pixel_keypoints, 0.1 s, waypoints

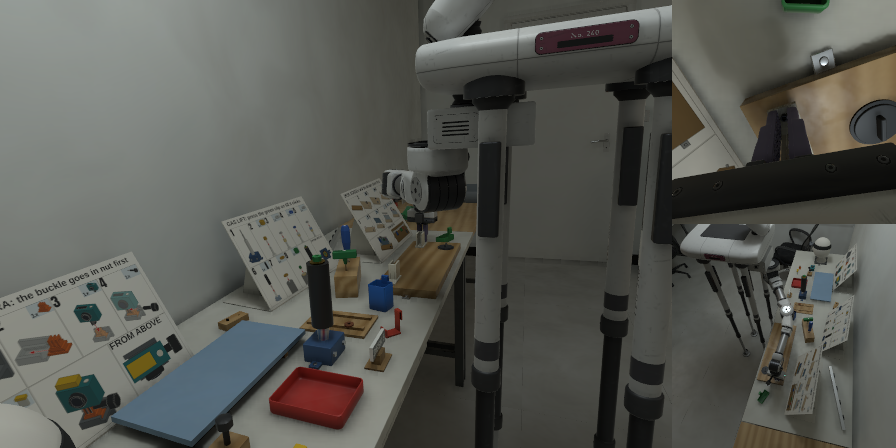R 352 60 1714, 7 97 23, 86 6 -51, 10. Base. Camera 517, -7 -97 -23

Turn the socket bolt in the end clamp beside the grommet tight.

R584478500582521493589520506 B499500500
